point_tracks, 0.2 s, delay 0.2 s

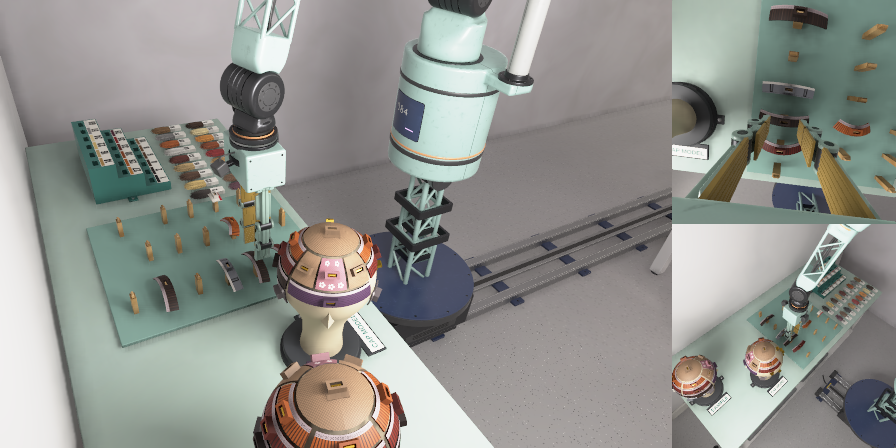R -171 35 1101, -7 80 59, -50 -54 68, 52. Camera 788, 8 -80 -59
0: (254.1, 192.4, 1.030)
1: (262.0, 248.9, 1.076)
2: (248.9, 230.1, 1.125)

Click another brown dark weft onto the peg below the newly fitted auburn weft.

0: (255.2, 195.5, 1.034)
1: (262.2, 251.6, 1.080)
2: (249.2, 232.7, 1.129)
